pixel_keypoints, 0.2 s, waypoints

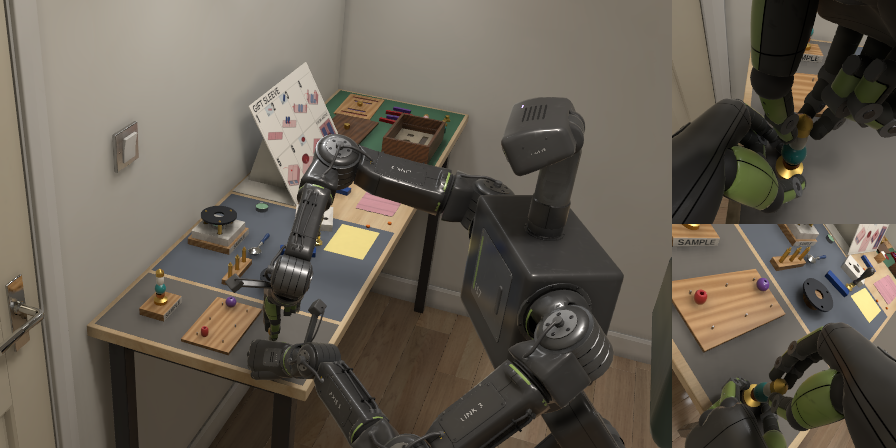R -125 212 1669, -8 87 48, -15 -49 86, 9, tips 14 35 124, 24 59 125, 6 59 125, -10 43 56, -22 42 51. L -132 270 1702, 0 26 96, 99 14 -3, 14, tips 18 -27 124, 16 -66 125, 6 -45 63, -10 -43 56, -22 -42 51. Base. Camera 1094, 8 -87 -49

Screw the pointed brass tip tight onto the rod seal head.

R440582501438661503436653498t502505498i498496499m500498499r500499500l501500500 L430686501440697501430695500t500489498i501510498m500501500r500500500l501500500
